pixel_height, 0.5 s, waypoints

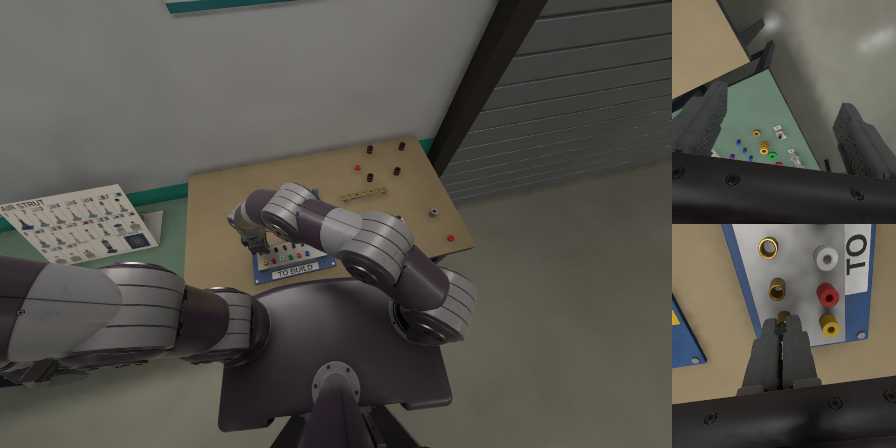R -246 787 315, 0 100 0, 24 0 -97, 7. L -489 558 6, 1 100 0, -37 1 -93, 94. Base. Camera 867, 0 89 46, 100 0 0

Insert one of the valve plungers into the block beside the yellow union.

R264248080500500500517 L097346309 B500500500
